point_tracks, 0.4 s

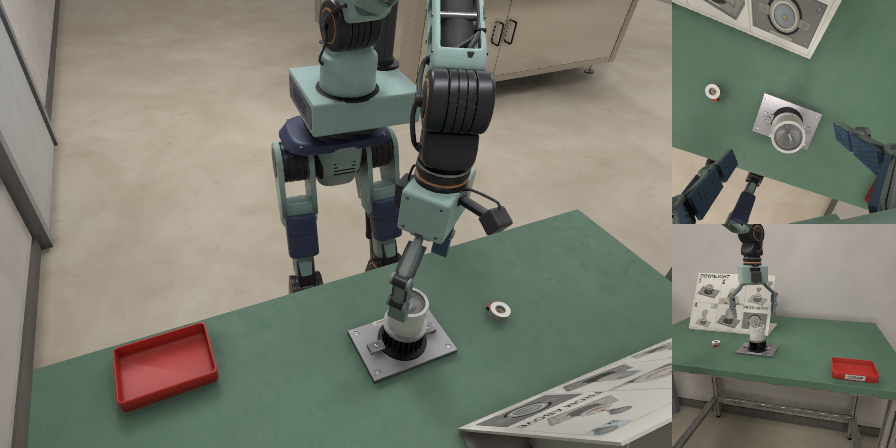R 121 85 678, -2 77 64, -52 54 -66, 138. Base. Camera 1506, 3 -76 -65
0: (431.9, 217.4, 0.602)
1: (439.4, 250.5, 0.731)
2: (394.9, 318.5, 0.626)
base: (0.000, 0.000, 0.000)

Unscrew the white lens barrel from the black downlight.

0: (421.6, 235.1, 0.617)
1: (423.7, 273.2, 0.730)
2: (394.1, 318.8, 0.662)
